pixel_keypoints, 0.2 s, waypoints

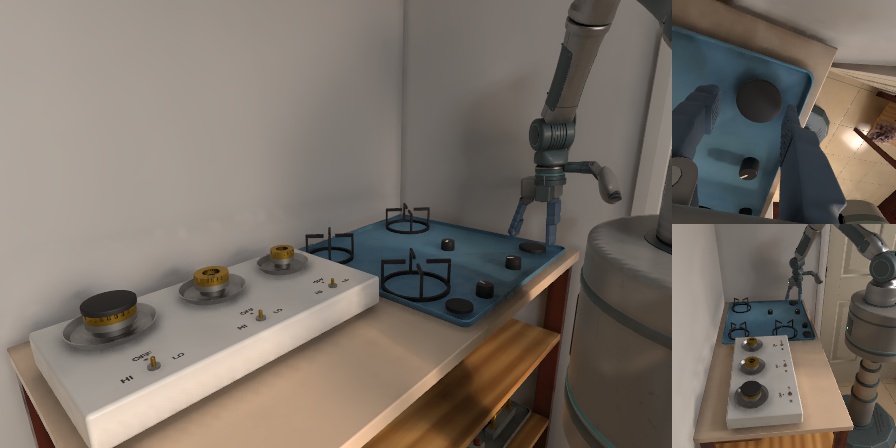R 508 36 1043, 8 97 23, 71 11 -69, 72. Base. Camera 387, -3 -96 -28

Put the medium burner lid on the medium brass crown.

R710460506 B500500500
